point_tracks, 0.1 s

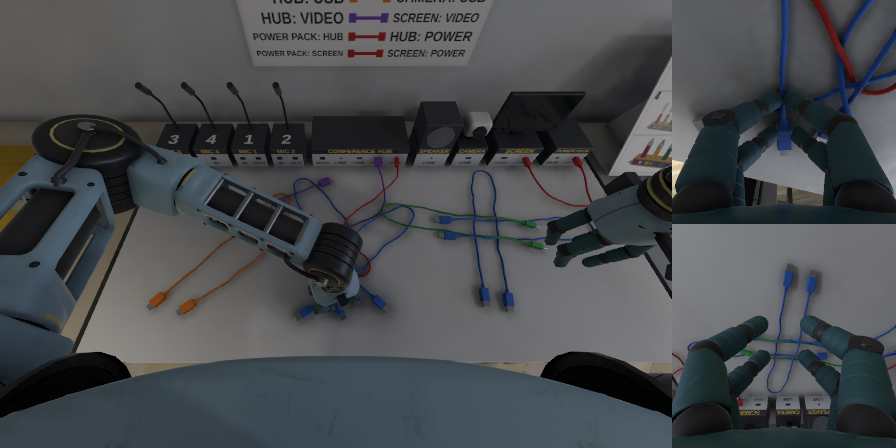R 369 40 415, 0 49 87, -100 0 0, 27, tips 19 -21 131, 19 22 131, -19 22 131, -19 -22 131. L -3 151 553, 0 49 87, 93 -31 18, 0, tips 19 7 132, 19 -9 131, -19 -12 130, -19 13 130. Base. Head 0 60. Camera 572, 0 -50 -87
0: (651.4, 207.3, 0.311)
1: (586.8, 248.9, 0.415)
2: (556.6, 248.9, 0.415)
3: (0.019, -0.021, 0.131)
4: (0.019, 0.022, 0.131)
5: (-0.019, 0.022, 0.131)
6: (-0.019, -0.022, 0.131)
10: (333.0, 277.2, 0.448)
11: (337.9, 293.8, 0.554)
12: (328.9, 297.3, 0.551)
13: (0.019, 0.007, 0.132)
14: (0.019, -0.009, 0.131)
15: (-0.019, -0.012, 0.130)
16: (-0.019, 0.013, 0.130)
base: (0.000, 0.000, 0.000)
head: (-0.001, 1.049)

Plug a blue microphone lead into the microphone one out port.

0: (651.7, 207.4, 0.311)
1: (586.9, 248.9, 0.415)
2: (556.8, 248.9, 0.415)
10: (332.8, 273.8, 0.433)
11: (337.9, 291.6, 0.539)
12: (328.6, 295.1, 0.535)
13: (0.019, -0.028, 0.106)
14: (0.019, 0.037, 0.090)
15: (-0.019, 0.032, 0.094)
16: (-0.019, -0.031, 0.094)
head: (-0.001, 1.047)
